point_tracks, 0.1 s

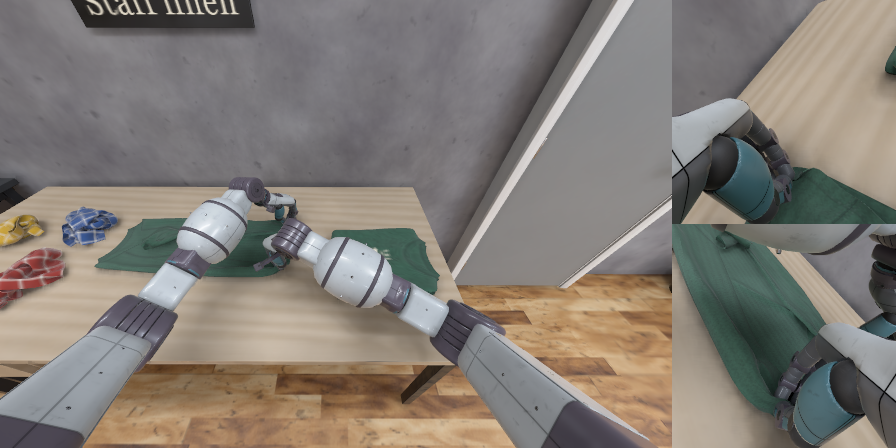R -193 142 773, 0 73 69, -57 -57 59, 0, tips 23 54 147, 30 72 151, 7 73 150. L -201 -8 935, 1 72 69, -57 57 -59, 0, tips 22 -57 146, 30 -69 151, 6 -71 150. Base. Head 0 43. Camera 1451, 0 -73 -68
0: (272.6, 240.9, 0.690)
1: (280.4, 266.2, 0.767)
2: (277.9, 262.3, 0.778)
3: (0.023, 0.054, 0.147)
4: (0.030, 0.072, 0.151)
5: (0.007, 0.073, 0.150)
10: (281.8, 198.2, 0.852)
11: (285.1, 222.6, 0.929)
12: (288.4, 219.9, 0.941)
13: (0.022, -0.057, 0.146)
14: (0.030, -0.069, 0.151)
15: (0.006, -0.071, 0.150)
base: (0.000, 0.000, 0.000)
head: (0.000, 0.751)

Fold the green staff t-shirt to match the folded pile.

0: (272.6, 241.1, 0.693)
1: (280.4, 266.3, 0.769)
2: (277.9, 262.4, 0.781)
3: (0.025, 0.074, 0.138)
4: (0.029, 0.056, 0.145)
5: (0.007, 0.067, 0.149)
10: (281.6, 198.8, 0.852)
11: (284.9, 223.1, 0.929)
12: (288.2, 220.4, 0.941)
13: (0.025, -0.073, 0.139)
14: (0.029, -0.054, 0.146)
15: (0.006, -0.067, 0.150)
head: (0.000, 0.749)
